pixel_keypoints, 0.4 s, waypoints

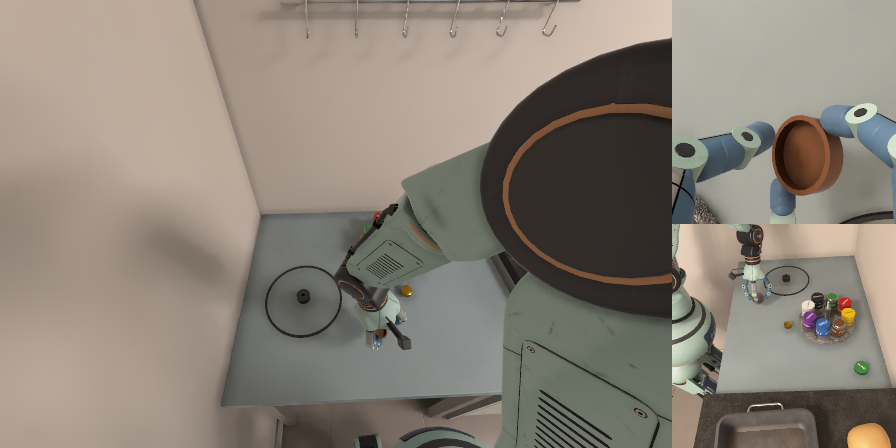R 114 243 610, 28 65 71, -96 19 20, 42, tips 0 -15 147, 31 17 148, -32 17 147. Base. Camera 692, 0 -68 -74

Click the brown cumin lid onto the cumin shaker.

R554617519557649532537650512i495499499m506499499 B500500500
